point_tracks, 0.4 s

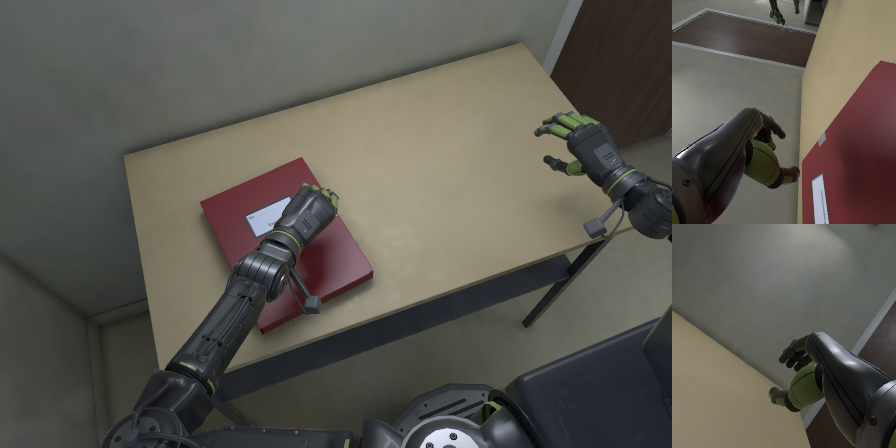R 391 -145 931, -36 -24 90, -37 -86 -37, 41, tips 15 19 124, 21 74 125, 4 74 125, -12 75 122, -28 77 109. L -44 -35 938, -12 -30 95, -77 63 11, 32, tips 15 -14 125, 15 -79 125, 6 -44 74, -10 -40 66, -21 -39 60. Base. Camera 904, -4 -50 -86
0: (599.5, 151.6, 0.823)
1: (549.1, 159.4, 0.943)
2: (542.1, 129.5, 0.920)
3: (0.015, 0.019, 0.124)
4: (0.021, 0.074, 0.125)
5: (0.004, 0.074, 0.125)
6: (-0.012, 0.075, 0.122)
7: (-0.028, 0.077, 0.109)
10: (316.9, 224.2, 0.824)
11: (301.0, 213.2, 0.940)
12: (322.4, 195.7, 0.935)
13: (0.015, -0.014, 0.125)
14: (0.015, -0.079, 0.125)
15: (0.006, -0.044, 0.074)
16: (-0.010, -0.040, 0.066)
17: (-0.021, -0.039, 0.060)
base: (0.000, 0.000, 0.000)

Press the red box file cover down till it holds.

0: (599.5, 151.8, 0.823)
1: (549.1, 159.6, 0.942)
2: (542.2, 129.6, 0.920)
10: (313.7, 228.1, 0.815)
11: (298.6, 217.2, 0.932)
12: (318.3, 197.5, 0.925)
13: (0.015, -0.015, 0.124)
